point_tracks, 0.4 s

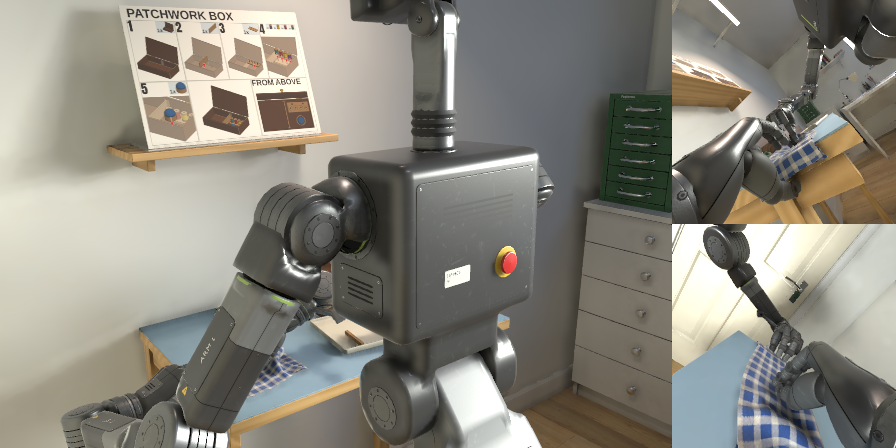R -169 293 1191, -37 93 -4, -72 -31 -62, 0, tips 15 43 123, 24 48 125, 6 49 125, -10 43 56, -22 42 51. L -241 329 1133, 63 39 67, -41 90 -15, 54, tips 15 -12 124, 24 -81 125, 6 -82 125, -10 -40 66, -22 -39 59. Base. Camera 604, -2 -97 -26
0: (272.6, 313.9, 1.196)
1: (254.3, 371.1, 1.197)
2: (246.2, 369.5, 1.185)
3: (0.015, 0.043, 0.123)
4: (0.024, 0.048, 0.125)
5: (0.006, 0.049, 0.125)
6: (-0.010, 0.043, 0.056)
7: (-0.022, 0.042, 0.051)
10: (155.1, 383.1, 1.052)
11: (199.0, 415.2, 1.127)
12: (216.2, 378.1, 1.138)
13: (0.015, -0.012, 0.124)
14: (0.024, -0.081, 0.125)
15: (0.006, -0.082, 0.125)
16: (-0.010, -0.040, 0.066)
17: (-0.022, -0.039, 0.059)
base: (0.000, 0.000, 0.000)

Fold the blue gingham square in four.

0: (272.6, 314.2, 1.196)
1: (254.4, 371.4, 1.197)
2: (246.3, 369.8, 1.185)
3: (0.016, 0.055, 0.119)
4: (0.022, 0.041, 0.122)
5: (0.005, 0.043, 0.122)
10: (155.3, 377.2, 1.049)
11: (199.2, 409.9, 1.124)
12: (216.5, 372.7, 1.136)
16: (-0.010, -0.041, 0.066)
17: (-0.021, -0.039, 0.059)
